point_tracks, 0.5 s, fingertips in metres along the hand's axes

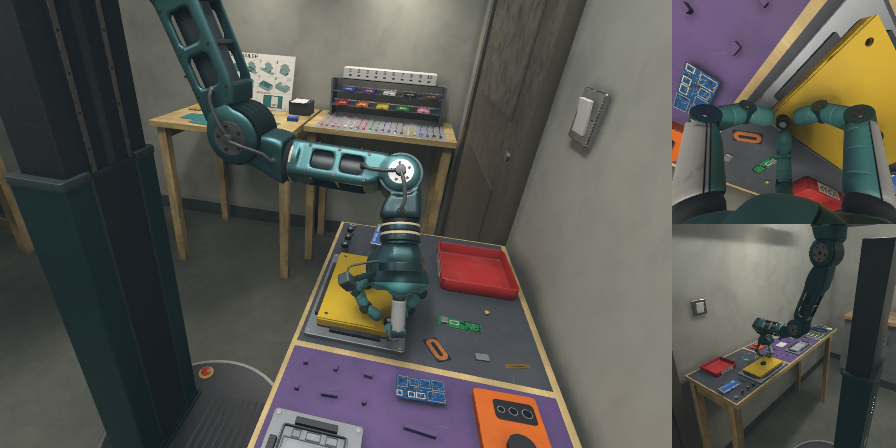R 86 167 614, -6 87 48, -1 -48 88, 24, tips 0 -21 136, 17 10 136, -18 10 136. Base. Camera 1305, 6 -88 -48
0: (396.5, 264.0, 0.557)
1: (388.4, 332.9, 0.595)
2: (384.9, 313.8, 0.634)
3 thumb: (0.000, -0.021, 0.136)
4 index: (0.017, 0.010, 0.136)
5 middle: (-0.018, 0.010, 0.136)
base: (0.000, 0.000, 0.000)

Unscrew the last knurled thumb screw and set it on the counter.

0: (397.9, 263.9, 0.557)
1: (376.4, 327.3, 0.604)
2: (398.6, 319.3, 0.624)
3 thumb: (0.000, -0.022, 0.136)
4 index: (0.018, 0.010, 0.136)
5 middle: (-0.018, 0.010, 0.137)
